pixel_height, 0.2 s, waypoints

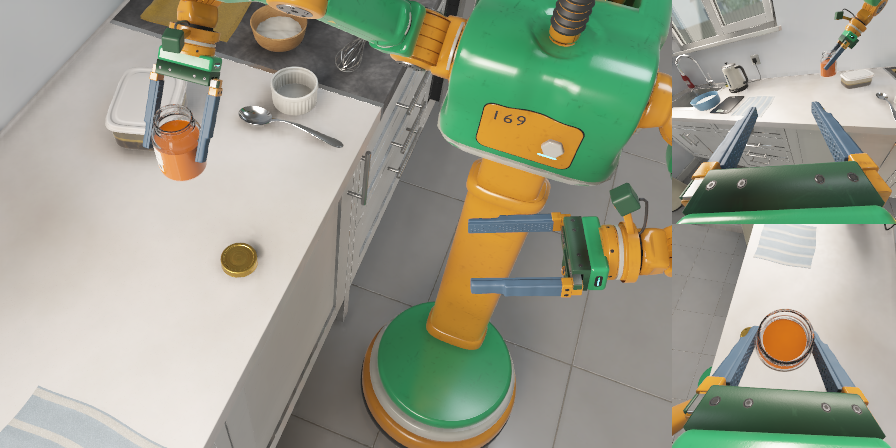R -212 768 675, -20 76 -62, -95 0 31, 72. L 188 687 444, -98 18 8, 10 11 99, 80. Camera 972, 2 82 58, 100 -3 0

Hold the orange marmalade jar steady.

R193163216498488500490 L447252279503499501500
